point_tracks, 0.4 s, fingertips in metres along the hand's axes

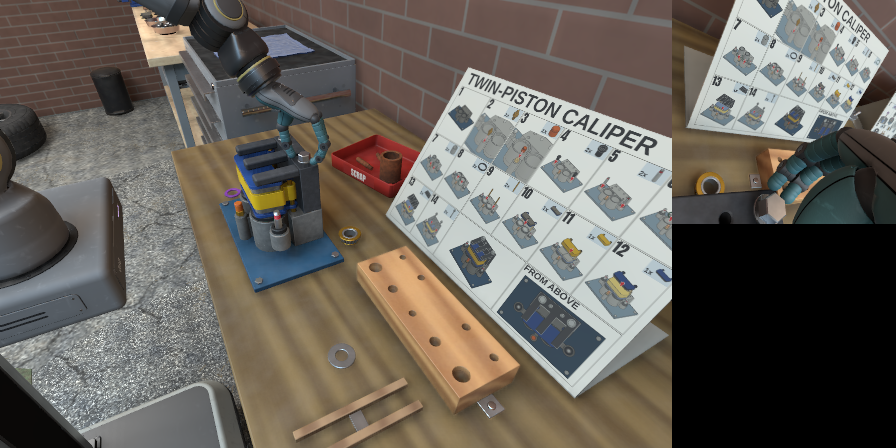R -52 -111 601, 2 79 62, 93 21 -30, 29, tips 13 19 104, 20 60 105, 5 61 105. Base. Camera 457, -3 -79 -62
0: (296.5, 75.7, 0.527)
1: (288.7, 150.8, 0.608)
2: (316.6, 155.6, 0.593)
3 thumb: (0.013, 0.019, 0.104)
4 index: (0.020, 0.060, 0.105)
5 middle: (0.005, 0.061, 0.105)
base: (0.000, 0.000, 0.000)

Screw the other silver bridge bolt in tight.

0: (294.9, 75.1, 0.526)
1: (286.4, 155.0, 0.595)
2: (316.8, 150.3, 0.605)
3 thumb: (0.013, 0.018, 0.104)
4 index: (0.020, 0.061, 0.105)
